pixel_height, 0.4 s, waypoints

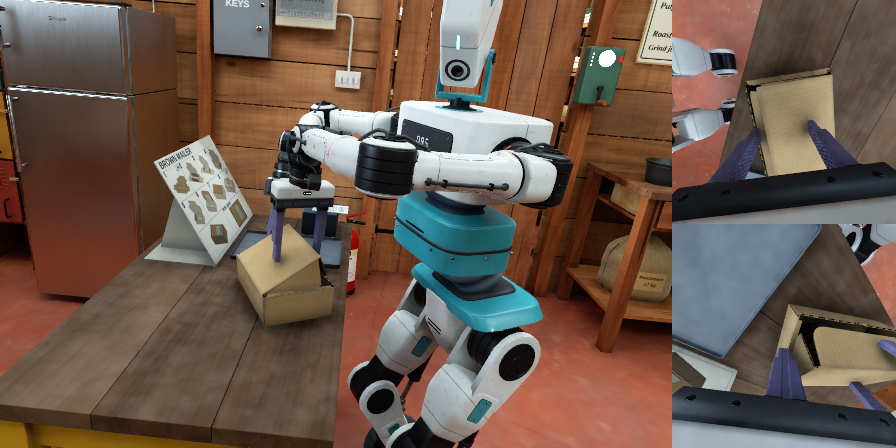R -130 457 1089, -15 93 -33, 50 -22 -84, 0. L -55 424 963, -5 100 3, -91 -3 -42, 82. Base. Camera 541, 3 34 94, 100 -8 0

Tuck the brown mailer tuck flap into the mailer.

R271245078500500500501 L295255112503500498499 B500500500
